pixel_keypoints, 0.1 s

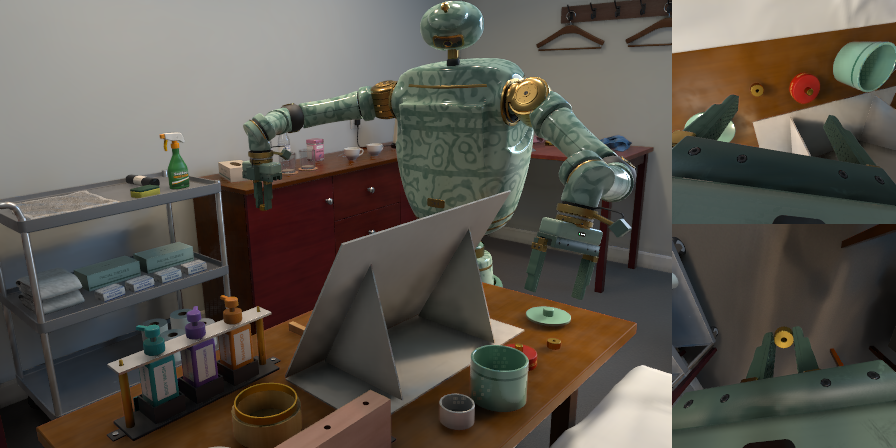R -205 -56 1656, 2 96 27, 79 15 -59, 23. L 398 117 1058, -23 97 8, -88 -17 -45, 110. Base. Camera 534, -4 -96 -27

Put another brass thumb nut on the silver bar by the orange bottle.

R425407500423468499432470502 L726530504693631512737618522 B500500500
